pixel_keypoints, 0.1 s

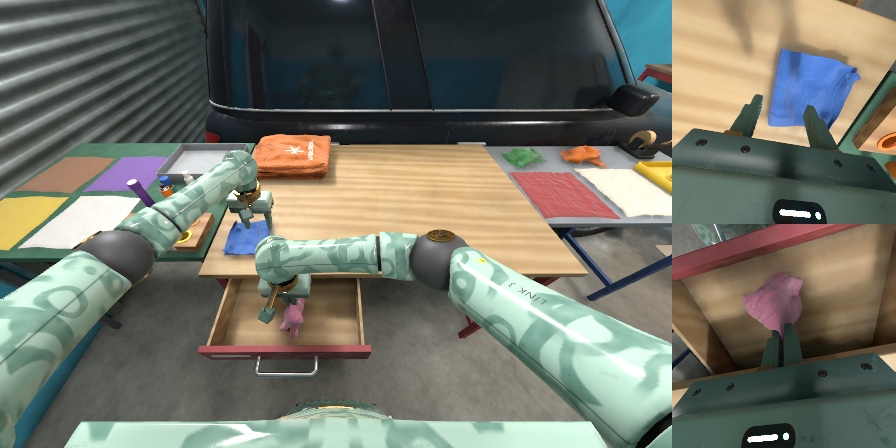R -116 202 590, 0 65 76, -100 -1 0, 4. L -238 2 690, -4 66 75, -100 -2 -3, 57. Base. Head 0 49. Camera 1396, 0 -66 -75

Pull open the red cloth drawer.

R453582509462614507456614507 L413456500 B500500500 E500499
